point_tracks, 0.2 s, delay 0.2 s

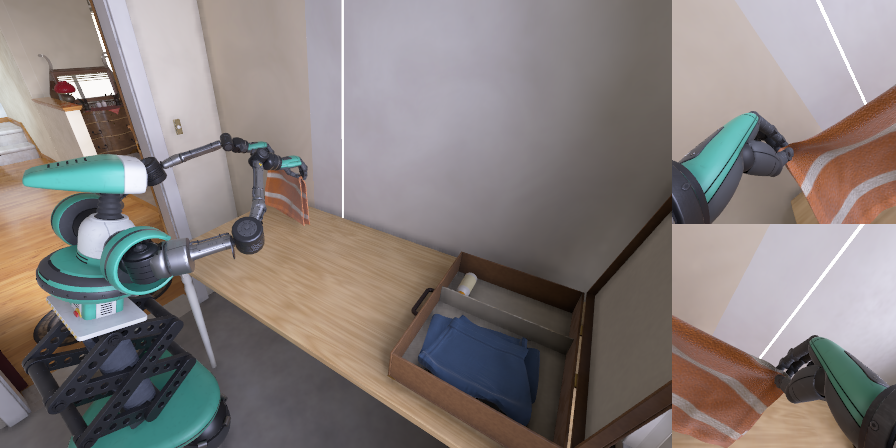R -154 -201 1354, 35 60 72, 71 -67 22, 0, tips 18 44 122, 22 61 127, 3 58 126, -13 51 122, -27 52 109. L -309 -296 1522, 41 63 65, -67 70 -25, 0, tips 20 -48 121, 16 -62 126, 4 -53 124, -12 -51 122, -28 -53 110. Base. Camera 785, -1 -86 -50
0: (285.5, 153.8, 1.267)
1: (296.7, 176.9, 1.352)
2: (300.2, 173.8, 1.356)
3: (0.018, 0.044, 0.122)
4: (0.022, 0.061, 0.127)
5: (0.003, 0.058, 0.126)
6: (-0.013, 0.051, 0.122)
7: (-0.027, 0.052, 0.109)
10: (255.3, 140.3, 1.444)
11: (268.4, 161.9, 1.519)
12: (271.4, 159.2, 1.524)
13: (0.020, -0.048, 0.121)
14: (0.016, -0.062, 0.126)
15: (0.004, -0.053, 0.124)
16: (-0.012, -0.051, 0.122)
17: (-0.028, -0.053, 0.110)
base: (0.000, 0.000, 0.000)

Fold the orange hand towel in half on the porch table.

0: (278.3, 158.4, 1.255)
1: (290.1, 181.4, 1.339)
2: (293.6, 178.3, 1.344)
3: (0.019, 0.071, 0.107)
4: (0.019, 0.037, 0.117)
5: (0.004, 0.048, 0.121)
10: (248.6, 144.0, 1.432)
11: (262.1, 165.7, 1.508)
12: (265.2, 162.9, 1.513)
13: (0.020, -0.072, 0.108)
14: (0.020, -0.038, 0.117)
15: (0.004, -0.047, 0.121)
16: (-0.012, -0.050, 0.122)
